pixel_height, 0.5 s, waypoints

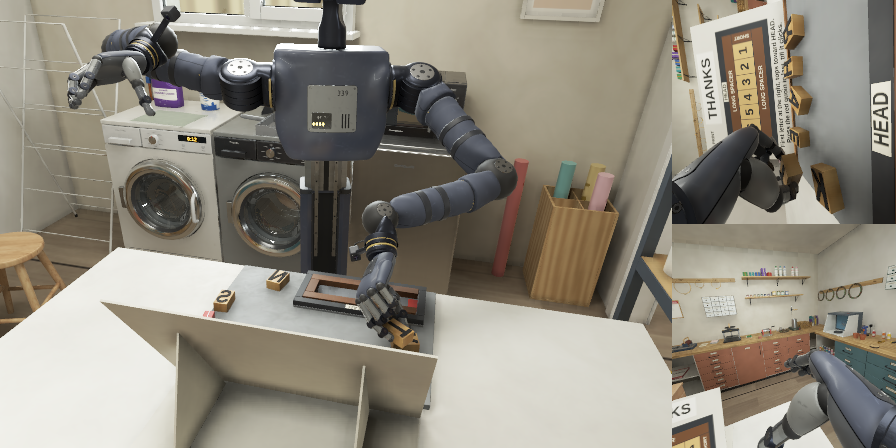R -382 196 843, 26 64 -72, -76 -33 -56, 96, tips 15 -12 123, 21 106 124, 4 106 125, -13 107 122, -28 104 102. L 125 554 686, 54 66 -53, 70 0 71, 15, tips 15 -24 124, 16 -66 125, 7 -44 68, -10 -40 60, -21 -40 55. Base. Camera 627, 1 45 89, 100 -3 0

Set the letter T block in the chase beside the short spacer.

R115102432 L369301079502544501485t502481495i502518494m500500496r500499498l500499498 B500500500
